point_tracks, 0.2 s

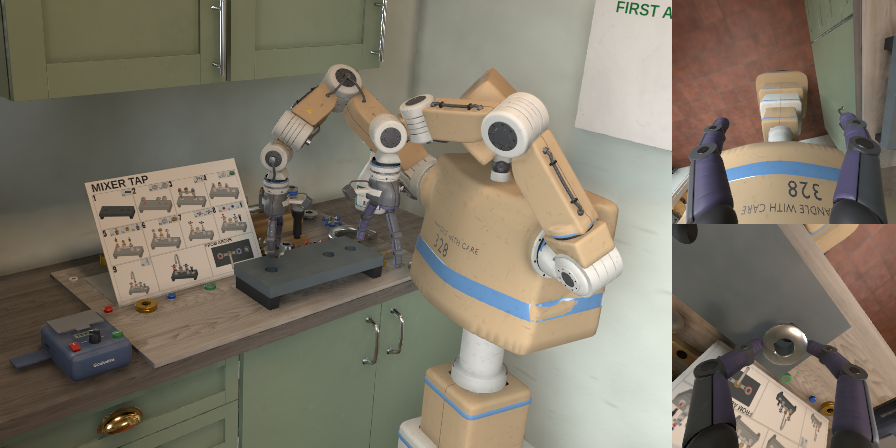R -150 58 1885, -5 93 36, -11 36 -93, 48, tips 0 -32 146, 0 32 146. L 86 47 1556, -5 93 35, -46 -34 82, 126, tips 0 75 146, 0 -74 147. Base. Camera 864, 6 -93 -35
0: (274.8, 200.5, 1.841)
1: (276.2, 241.5, 1.916)
2: (271.1, 252.2, 1.853)
3: (0.000, -0.032, 0.146)
4: (0.000, 0.032, 0.146)
10: (382.2, 189.6, 1.513)
11: (360.3, 233.5, 1.616)
12: (396.7, 259.8, 1.496)
13: (0.000, 0.075, 0.146)
14: (0.000, -0.074, 0.147)
base: (0.000, 0.000, 0.000)

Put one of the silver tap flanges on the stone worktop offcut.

0: (274.6, 201.9, 1.840)
1: (275.0, 244.2, 1.908)
2: (271.2, 252.4, 1.858)
3: (0.000, -0.018, 0.143)
4: (0.000, 0.013, 0.142)
10: (382.5, 189.6, 1.514)
11: (360.5, 233.4, 1.616)
12: (397.0, 259.7, 1.496)
